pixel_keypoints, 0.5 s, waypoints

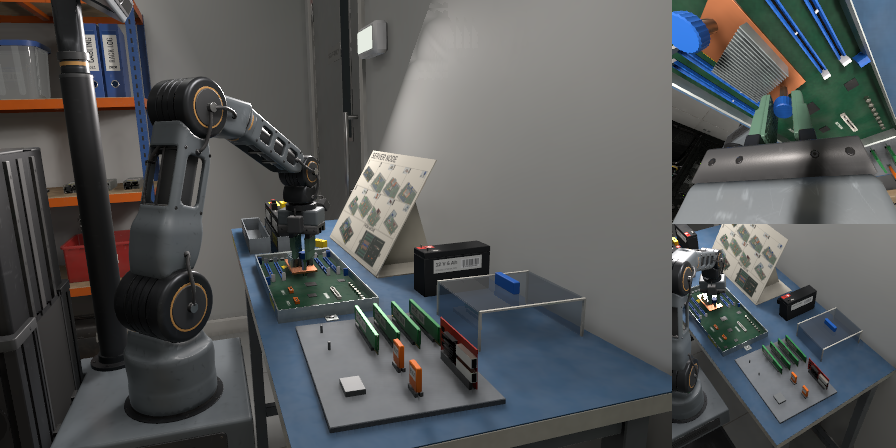R -76 66 1124, 4 98 22, 95 3 -31, 21. Base. Camera 362, -3 -98 -21

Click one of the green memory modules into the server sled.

R464461499456536501478539497 B500500500
